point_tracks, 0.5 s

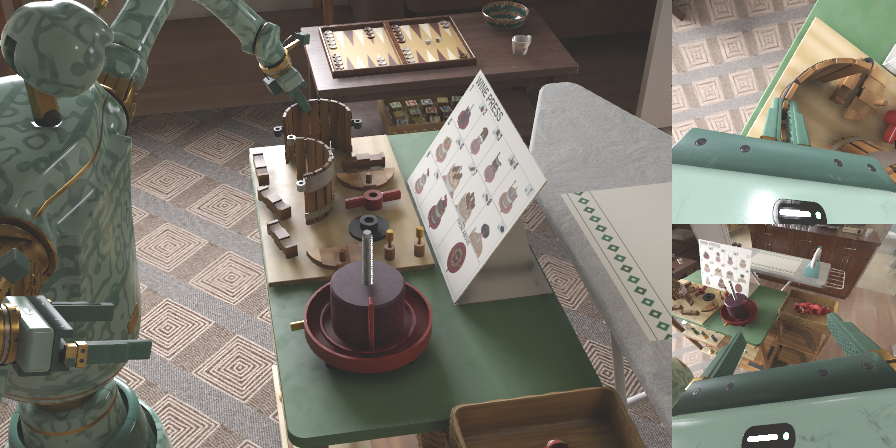R -245 120 1059, 83 4 56, 53 26 -81, 110. L -74 -270 2123, 41 59 69, 46 52 -72, 8. Base. Camera 1172, -3 -80 -60
0: (11.4, 332.0, 0.992)
1: (100.5, 309.8, 1.112)
2: (140.3, 350.1, 1.007)
10: (278.7, 67.1, 2.040)
11: (305.3, 107.2, 2.112)
12: (299.9, 101.9, 2.133)
base: (0.000, 0.000, 0.000)

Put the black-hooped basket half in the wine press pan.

0: (11.5, 332.1, 0.992)
1: (100.6, 309.8, 1.112)
2: (140.4, 350.1, 1.007)
10: (277.7, 56.3, 2.024)
11: (303.8, 96.2, 2.100)
12: (299.9, 92.5, 2.114)
